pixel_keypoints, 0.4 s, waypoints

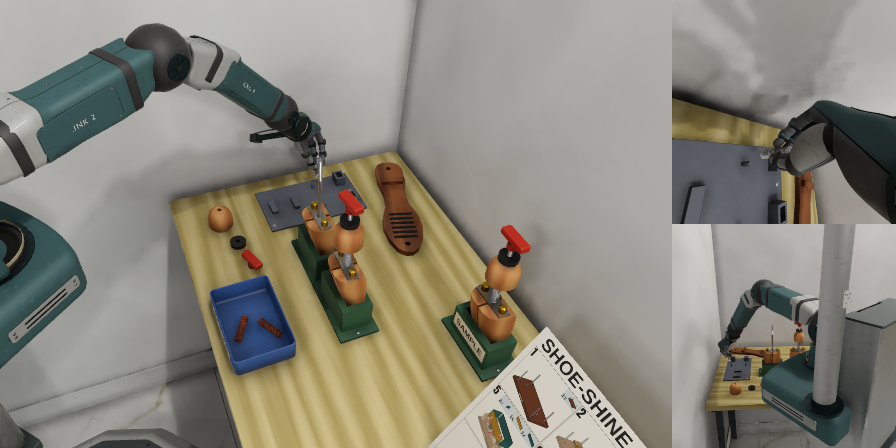R -49 -151 1385, 25 75 62, 25 -66 70, 9, tips 16 35 124, 22 58 125, 4 59 125. Base. Camera 1687, 4 -72 -69

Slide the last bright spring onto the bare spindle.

R465318424479391429481384426t500505499i499497499m500498499 B500500500
